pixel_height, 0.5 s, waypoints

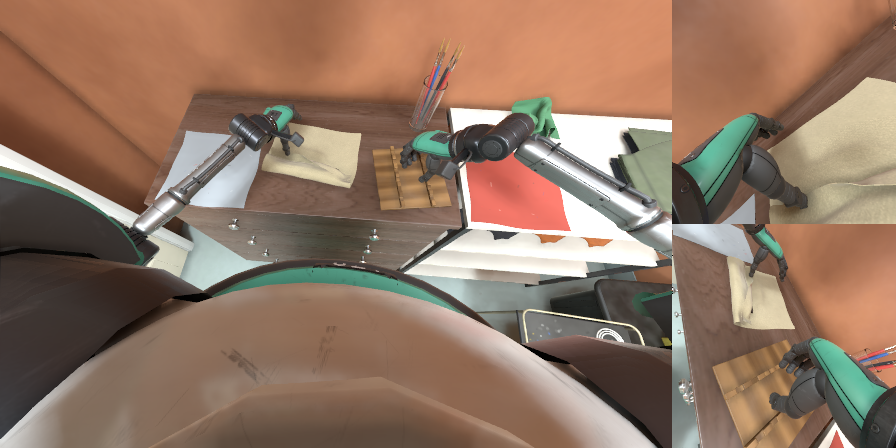R 198 478 344, 0 100 1, -60 -1 80, 40, tips 15 19 124, 21 75 125, 4 74 125, -13 75 122, -27 77 109. L -137 533 519, 8 96 28, -25 29 -92, 96, tips 15 12 123, 21 -106 124, 4 -106 125, -13 -107 121, -28 -104 102. Base. Head 9 66. Camera 719, 0 92 38, 100 0 0

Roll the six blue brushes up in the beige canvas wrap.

R414170241500500500501t500500500i500500500m500500500r500500500l500500500 L320139188t500500500i500500500m500500500r500500500l500500500 E499500
